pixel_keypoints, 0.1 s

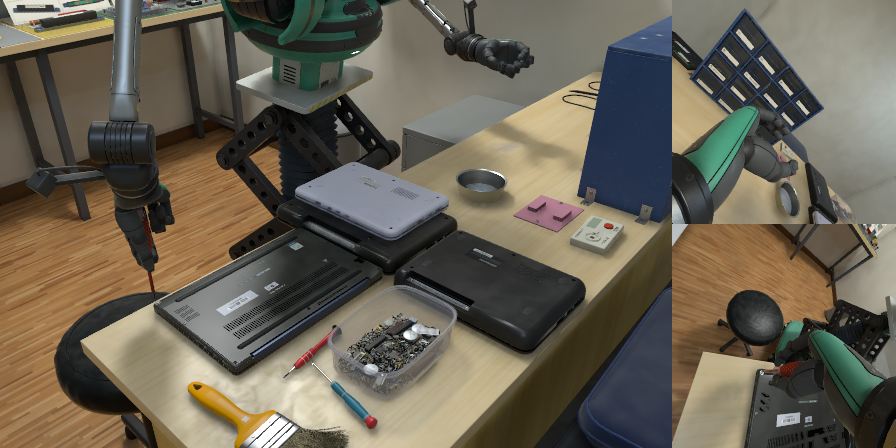R -274 50 881, 16 90 41, -38 -32 87, 10, tips 16 33 124, 24 59 126, 7 56 125, -10 43 56, -22 42 51. L 373 -357 1317, -19 52 -83, -98 -5 20, 42, tips 15 -18 124, 23 -75 126, 6 -75 125, -10 -40 66, -21 -39 60. Base. Camera 584, -2 -86 -51

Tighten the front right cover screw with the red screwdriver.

R281441490315552507308548492t502516495i498491497m500497499r500500500l500500500 L667232500653255501685255500t500500500i500500500m500500500r500500500l500500500 B500500500
